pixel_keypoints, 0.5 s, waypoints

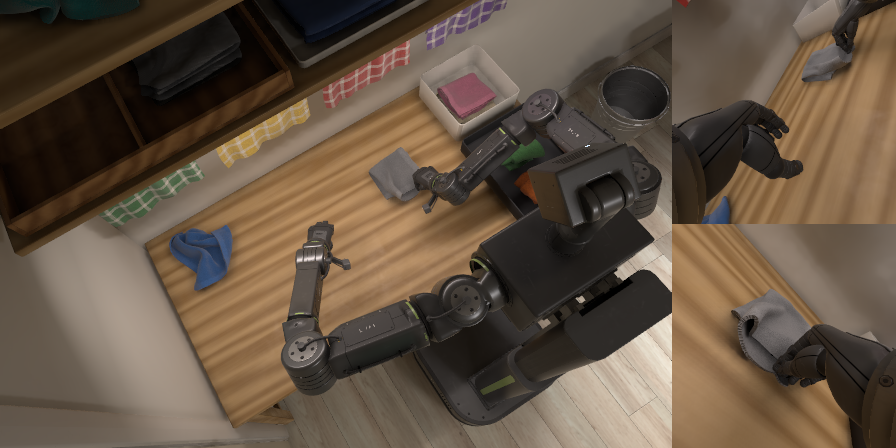R 253 -108 1604, 5 29 95, -58 -77 27, 0, tips 10 43 104, 17 42 105, 3 42 105, -11 38 102, -23 39 92. L -19 50 1446, 10 30 95, -6 95 -29, 42, tips 12 -12 104, 18 -67 105, 3 -67 105, -10 -67 102, -23 -69 92. Base. Camera 2288, -10 -36 -93

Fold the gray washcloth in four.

R591421486589449487584441487t507531481i499481490m502490495r500500500l500500500 L486507500t500500500i500501500m500499500r500500500l500500500 B500500500
